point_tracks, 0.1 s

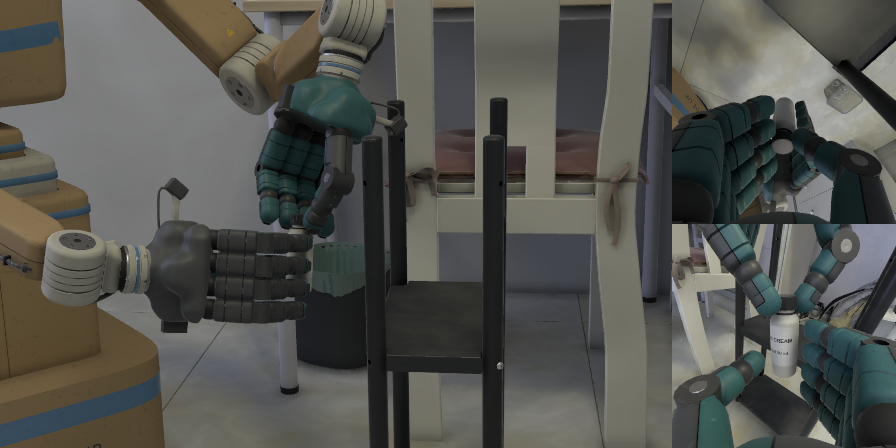R -71 65 1452, 92 5 38, 38 5 -92, 45, tips 0 -37 180, 43 34 184, 14 34 184, -14 34 184, -43 34 184. L -38 -14 1461, -22 97 -4, 49 7 -87, 17, tips 0 22 179, 43 -21 183, 14 -21 183, -14 -21 183, -43 -21 183. Camera 862, -3 -97 -25
0: (190.1, 270.3, 1.406)
1: (272.0, 270.9, 1.482)
2: (288.7, 275.4, 1.422)
3: (0.000, -0.037, 0.180)
4: (0.043, 0.034, 0.184)
5: (0.014, 0.034, 0.184)
6: (-0.014, 0.034, 0.184)
7: (-0.043, 0.034, 0.184)
10: (326.7, 122.9, 1.466)
11: (312.9, 213.1, 1.445)
12: (299.7, 211.3, 1.477)
13: (0.000, 0.022, 0.179)
14: (0.043, -0.021, 0.183)
15: (0.014, -0.021, 0.183)
16: (-0.014, -0.021, 0.183)
17: (-0.043, -0.021, 0.183)

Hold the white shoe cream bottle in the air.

0: (197.3, 270.6, 1.409)
1: (279.2, 271.6, 1.483)
2: (295.0, 275.7, 1.426)
3: (0.000, -0.035, 0.180)
4: (0.043, 0.032, 0.183)
5: (0.014, 0.032, 0.183)
6: (-0.014, 0.032, 0.183)
7: (-0.043, 0.032, 0.183)
10: (327.8, 123.0, 1.467)
11: (310.2, 212.4, 1.451)
12: (302.3, 211.3, 1.470)
13: (0.000, 0.000, 0.170)
14: (0.043, -0.009, 0.179)
15: (0.014, -0.009, 0.179)
16: (-0.014, -0.006, 0.177)
17: (-0.043, -0.009, 0.179)
